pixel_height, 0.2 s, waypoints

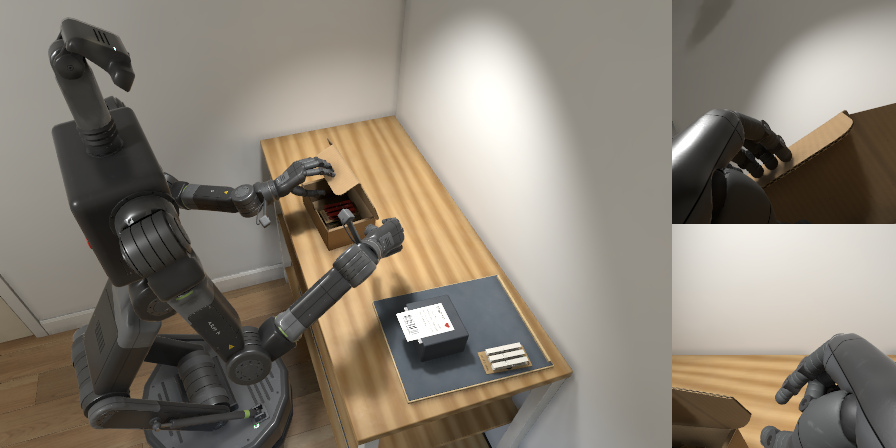R 94 862 831, -14 57 81, 94 -18 28, 12, tips 15 28 125, 15 65 126, 6 44 74, -10 40 66, -22 39 59. L -41 878 1010, 88 39 26, -38 92 -11, 54, tips 15 -13 125, 21 -82 126, 4 -83 126, -13 -82 122, -28 -83 109. Base. Camera 1048, -1 72 70, 100 1 0

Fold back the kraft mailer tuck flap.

R378224186499500500499t500500500i500500500m500500499r500500500l500501499 L326183162496500513496t500500500i500503499m500505499r500501500l500500500 B500499500
